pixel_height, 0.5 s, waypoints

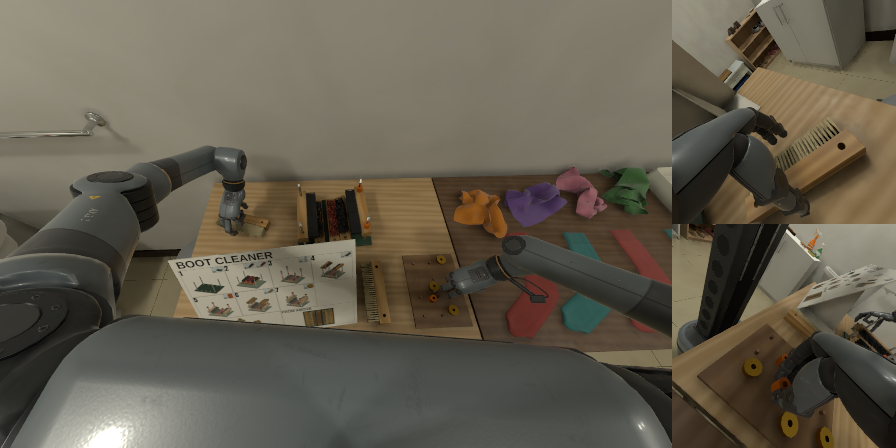R 356 694 165, 0 100 1, -98 0 -17, 10, tips 17 33 123, 25 60 125, 6 58 125, -13 41 58. L -347 693 422, 3 99 10, 28 -10 96, 86, tips 17 5 124, 28 -98 125, 6 -98 125, -13 -40 67. Base. Head 4 60. Camera 741, 0 87 50, 100 0 0

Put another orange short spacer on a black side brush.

R442268133499515501490t502518494i499490497m500491496r500501498 L238218048500500500501t500500500i500500500m500500500r500500499
